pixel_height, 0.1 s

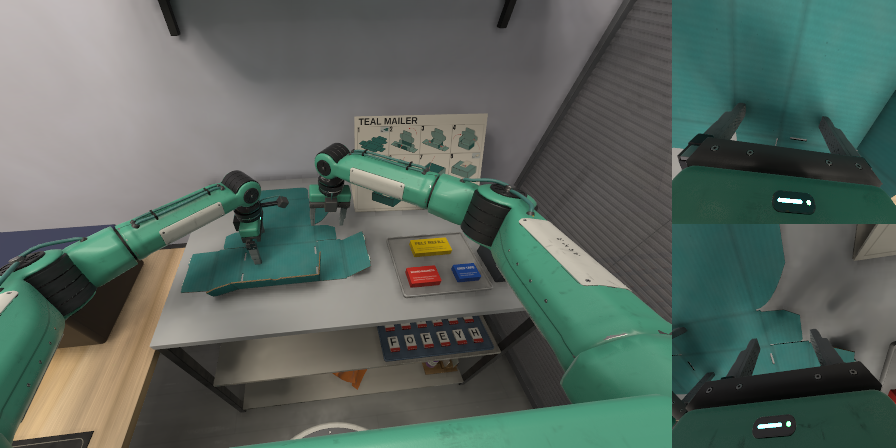R -27 570 567, -9 100 0, 99 9 11, 75. L -227 611 509, 0 100 0, 12 0 -99, 110. Base. Head -6 46. Camera 625, 0 72 70, 100 0 0

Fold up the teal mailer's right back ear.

R326220054500500500500 L260248000500501500501 B500500500 E501500
